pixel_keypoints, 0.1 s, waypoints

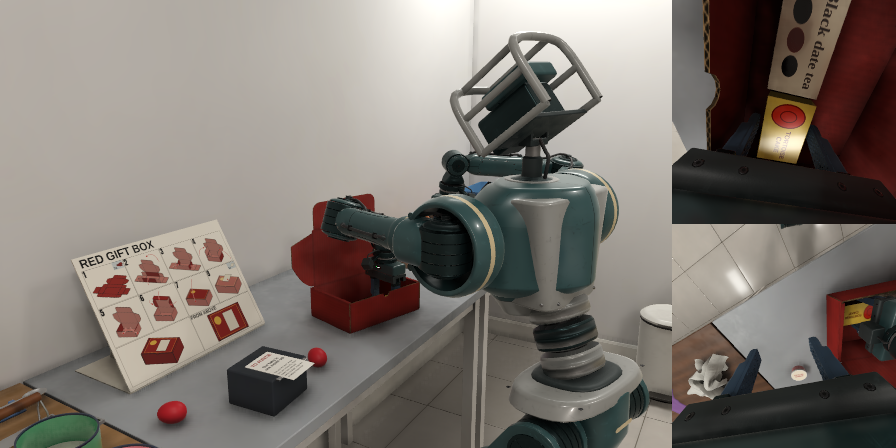R 306 32 1671, -7 94 34, -76 17 -62, 67. L 133 215 1624, 1 97 23, -62 -18 76, 65. Base. Camera 1390, -2 -97 -23

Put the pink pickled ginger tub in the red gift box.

R613454499618511501596521498 L548553500537610500558623500 B500500500
